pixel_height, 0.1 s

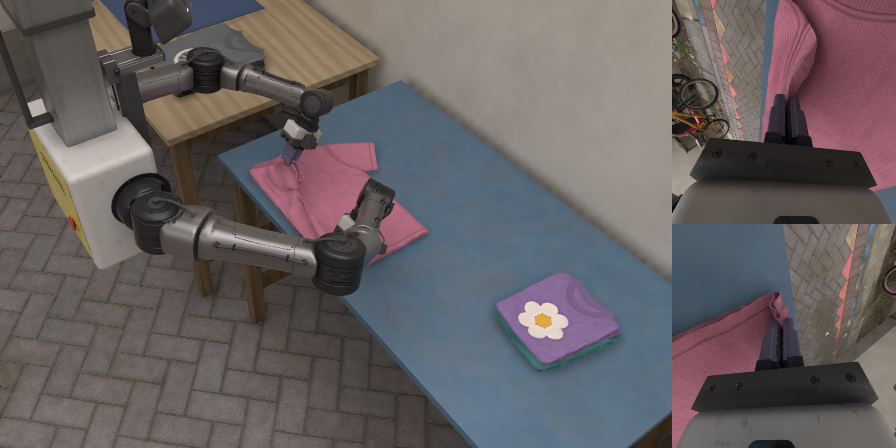R 33 1298 1163, -44 84 -31, -69 -54 -48, 4. L -114 1253 1476, -45 84 -31, 69 54 48, 4. Camera 1347, 1 71 70, 100 -1 0

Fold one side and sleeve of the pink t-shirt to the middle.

R344253048495500507502 L293159079496500506498
